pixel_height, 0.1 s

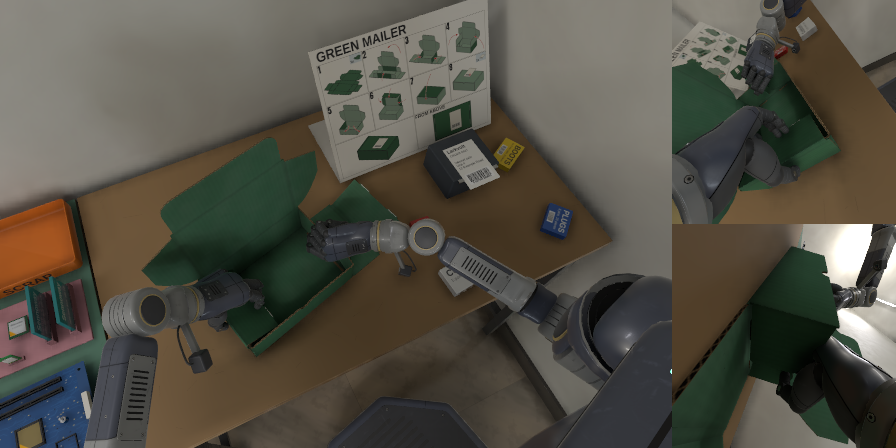R -52 824 430, -66 35 66, -73 -11 -67, 0, tips 16 38 106, 19 51 108, 7 45 63, -10 42 56, -22 42 51. L -185 813 248, 0 100 0, -75 1 -66, 55, tips 15 -12 124, 23 -82 125, 6 -83 125, -10 -40 66, -21 -39 60. Base. Camera 883, -1 88 47, 100 1 0

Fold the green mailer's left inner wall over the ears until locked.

R312231047501500503501t505522485i505478481m500500501r500499501l501500500 L238309065499505501493t500496500i500504500m500501500r500500500l500500500 B500500500
